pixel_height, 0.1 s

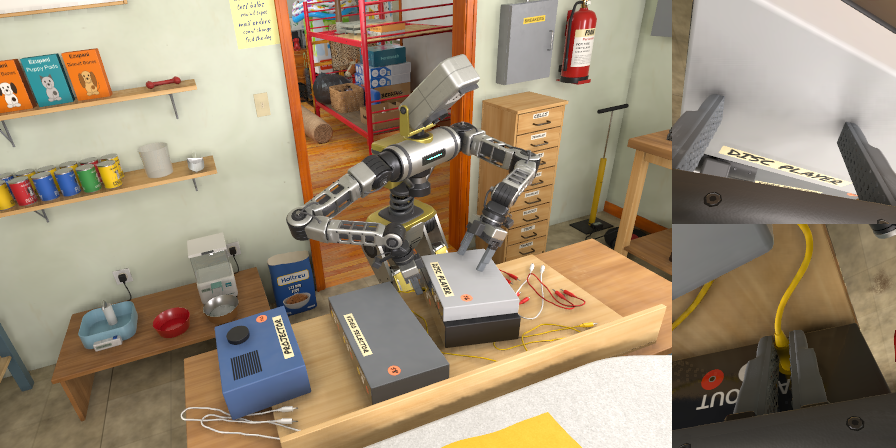R 169 846 1133, 31 95 2, -7 0 100, 11. L 324 745 1120, -46 88 -15, 31 0 -95, 88. Base. Camera 897, -5 47 88, 99 10 0

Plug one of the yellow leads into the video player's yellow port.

R419287051501500495489 L468262136500500499501 B500500500
